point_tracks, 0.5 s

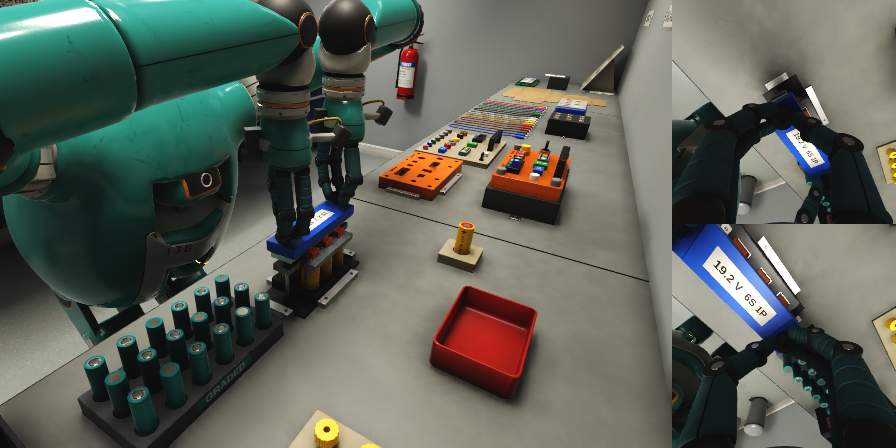R -66 2 527, -4 88 48, 39 45 -80, 12, tips 0 -16 144, 12 13 145, -12 14 145. L 5 -49 631, -3 88 47, 43 43 -79, 14, tips 0 16 146, 12 -14 146, -12 -16 146. Base. Camera 383, 4 -88 -47
0: (283.3, 135.5, 0.470)
1: (281.9, 219.3, 0.540)
2: (289.0, 230.5, 0.514)
3: (0.000, -0.016, 0.144)
4: (0.012, 0.013, 0.145)
5: (-0.012, 0.014, 0.145)
10: (341.5, 115.2, 0.575)
11: (343.0, 195.8, 0.618)
12: (333.8, 187.9, 0.644)
13: (0.000, 0.016, 0.146)
14: (0.012, -0.014, 0.146)
15: (-0.012, -0.016, 0.146)
base: (0.000, 0.000, 0.000)

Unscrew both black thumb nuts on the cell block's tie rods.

0: (283.0, 135.0, 0.468)
1: (276.9, 224.3, 0.525)
2: (292.2, 224.8, 0.526)
3: (0.000, 0.007, 0.132)
4: (0.012, -0.002, 0.138)
5: (-0.012, -0.005, 0.137)
10: (342.5, 114.9, 0.576)
11: (345.1, 191.4, 0.633)
12: (332.4, 191.3, 0.631)
13: (0.000, 0.005, 0.142)
14: (0.012, -0.009, 0.144)
15: (-0.012, -0.008, 0.143)
